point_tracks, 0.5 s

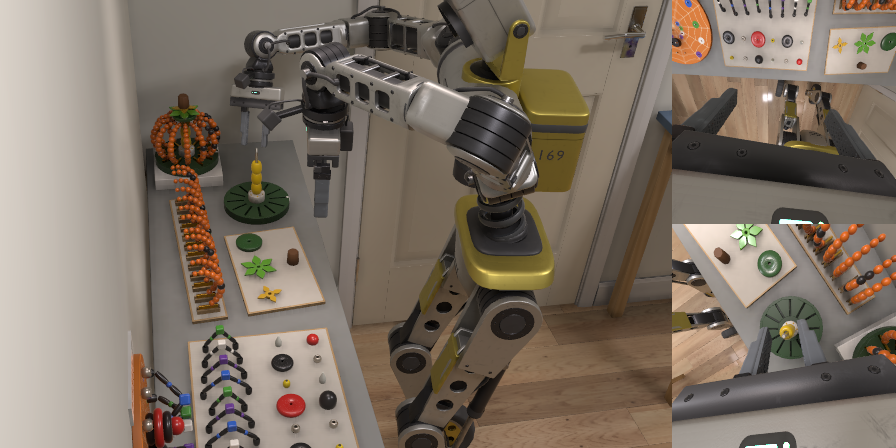R -181 -185 1878, -9 98 20, -99 -11 9, 34. L -24 -58 1336, -5 80 60, -2 -60 80, 110. Base. Camera 1160, 5 -80 -60
0: (257.3, 85.1, 1.854)
1: (265.4, 140.9, 1.875)
2: (241.7, 138.5, 1.880)
10: (322.7, 119.9, 1.265)
11: (319.1, 164.0, 1.388)
12: (319.9, 210.5, 1.284)
base: (0.000, 0.000, 0.000)

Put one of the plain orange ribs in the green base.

0: (231.9, 89.8, 1.818)
1: (230.2, 145.8, 1.851)
2: (217.7, 138.9, 1.878)
10: (322.6, 120.0, 1.265)
11: (319.1, 164.1, 1.388)
12: (319.8, 210.7, 1.284)
